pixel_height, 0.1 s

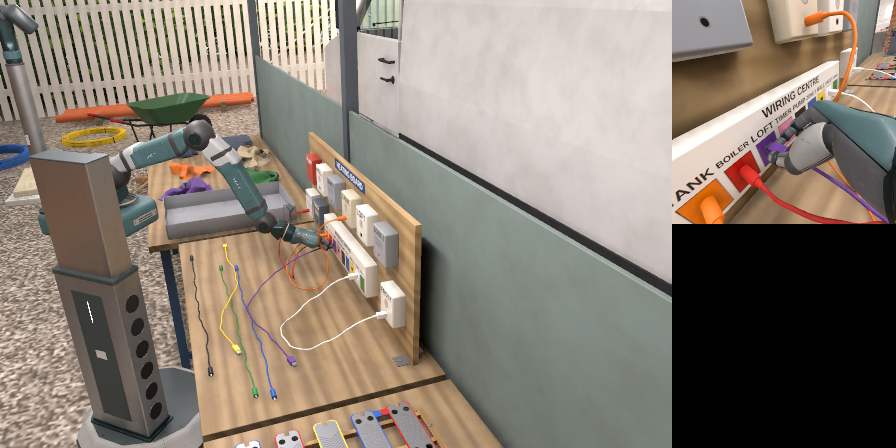R -60 840 1725, 64 60 48, 63 -5 -78, 4, tips 17 33 124, 18 59 126, 7 45 63. Base. Camera 964, -2 40 92, 100 4 0

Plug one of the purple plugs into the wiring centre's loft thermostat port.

R328245124500499500496t501505499i500493498m500500501 B500500500
